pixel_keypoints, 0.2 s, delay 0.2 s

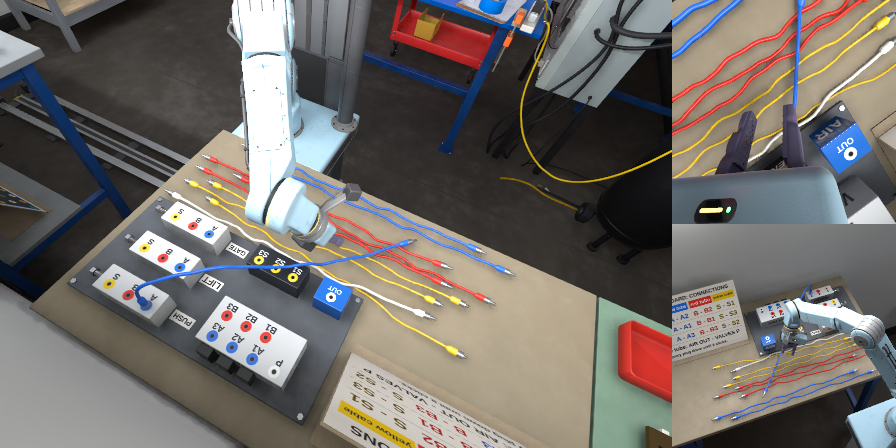R -1 31 683, 46 33 82, 62 54 -57, 32. Camera 665, 9 -56 -82

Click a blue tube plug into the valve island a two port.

R500502542529507525542534528
